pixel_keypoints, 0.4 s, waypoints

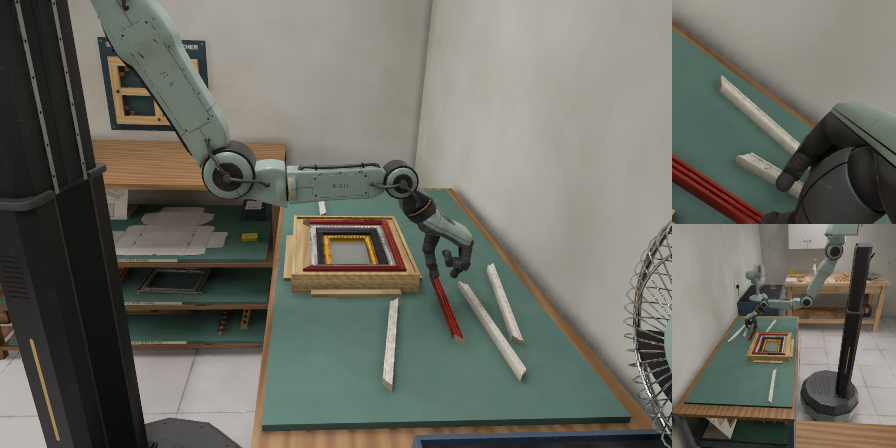R 252 109 1092, 0 92 40, 100 0 1, 12, tips 19 34 149, 21 78 150, 8 52 89, -13 48 79. Base. Camera 614, 4 -92 -40

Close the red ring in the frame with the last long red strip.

R612536491601606492612606492t501500499i500500500m500500500r500500500 B500500500
